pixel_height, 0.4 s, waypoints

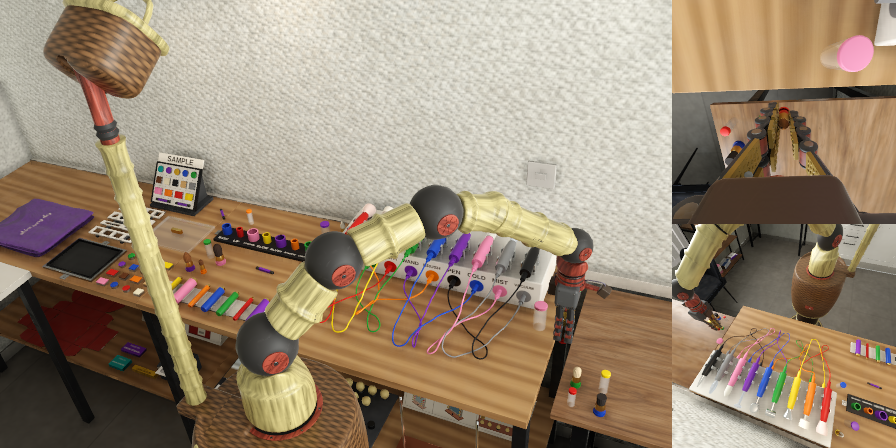R 449 1244 1227, 0 100 -1, 45 1 89, 12. Base. Camera 1319, -6 57 82, 99 11 0

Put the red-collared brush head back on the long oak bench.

R523318076500500501496 B500500500
